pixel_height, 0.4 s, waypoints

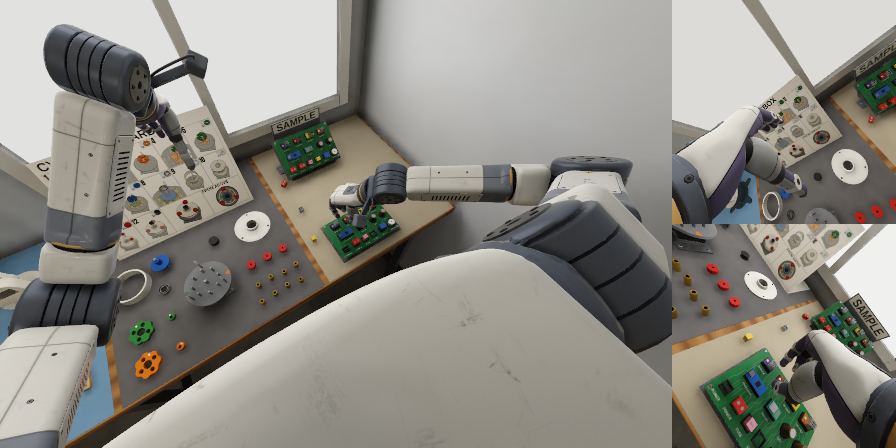R 21 610 388, 1 100 0, -86 1 52, 12, tips 15 27 124, 15 66 125, 6 43 74, -10 40 65, -21 39 59. L -312 352 397, 0 100 0, 53 0 -85, 96, tips 15 12 123, 21 -106 124, 4 -106 125, -13 -107 122, -28 -104 102. Base. Camera 688, 0 86 52, 100 0 0

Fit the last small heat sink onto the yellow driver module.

R314204077500432501501t500500500i500500500m500500501r500500500l500500500 L181145336500500500500
